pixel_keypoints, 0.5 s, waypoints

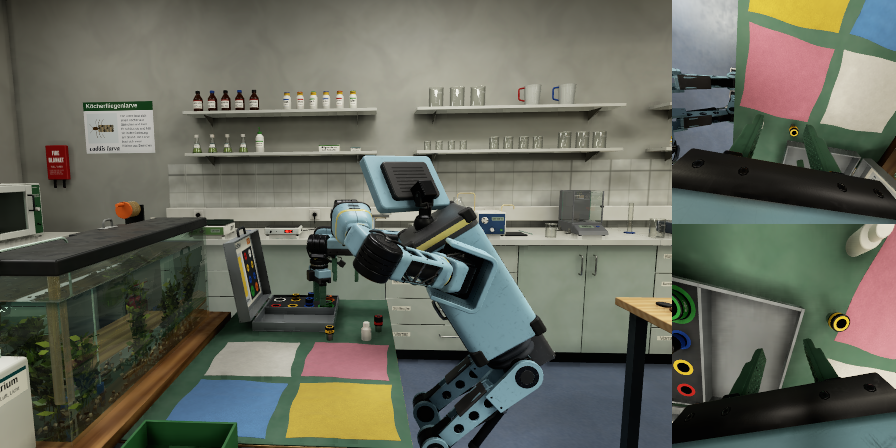R -60 279 1586, 1 99 11, 38 10 -92, 53. L 31 166 1343, 0 99 12, -100 -1 9, 55. Base. Camera 579, -1 -99 -12

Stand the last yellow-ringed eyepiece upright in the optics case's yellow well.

R492577445486623448497631442 L509521500 B500500500
